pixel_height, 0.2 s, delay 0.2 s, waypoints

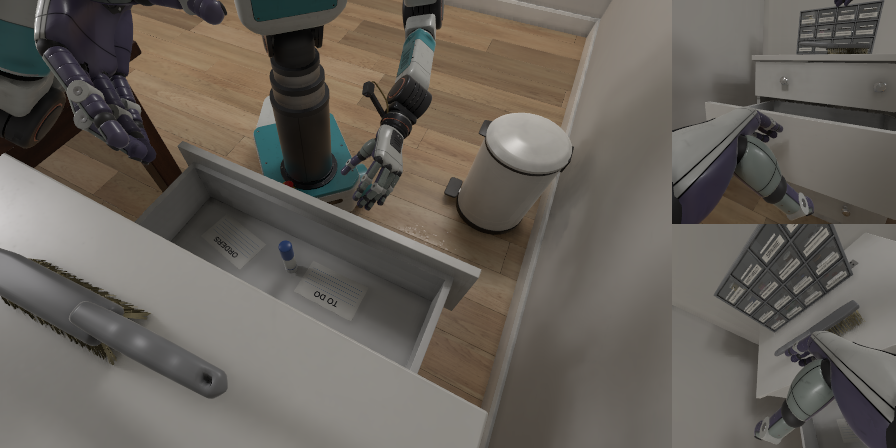R -128 156 226, 83 21 -51, -55 43 -72, 93, tips 15 -10 122, 21 103 119, 4 105 123, -13 105 119, -28 101 98. L 22 561 446, -69 61 -38, -20 35 92, 93, tips 15 10 122, 21 -103 119, 4 -105 123, -13 -106 119, -28 -102 98. Camera 659, -2 85 53, 100 2 0

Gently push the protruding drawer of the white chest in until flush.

R162073504 L336187082498508491500
